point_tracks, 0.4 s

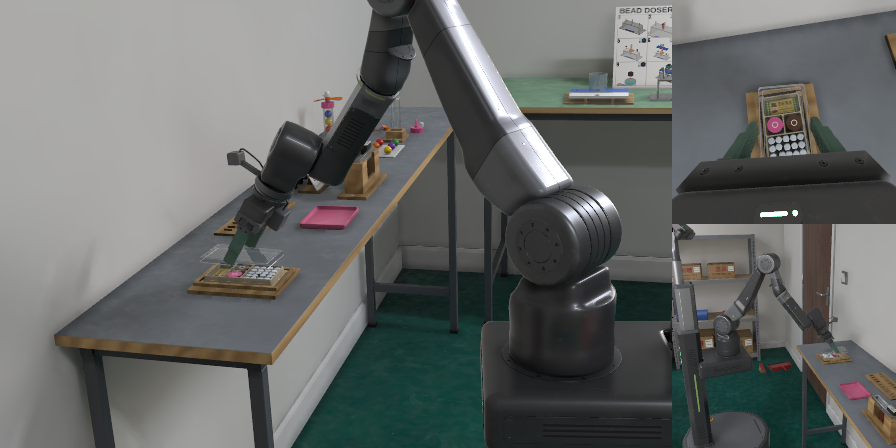R -170 45 1675, -44 78 45, 35 -32 88, 75. Base. Camera 622, -5 -95 -31
0: (267.8, 195.4, 1.620)
1: (228.9, 257.4, 1.633)
2: (251.9, 239.3, 1.717)
base: (0.000, 0.000, 0.000)

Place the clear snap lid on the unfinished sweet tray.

0: (269.0, 202.3, 1.627)
1: (231.6, 264.8, 1.638)
2: (252.5, 247.0, 1.721)
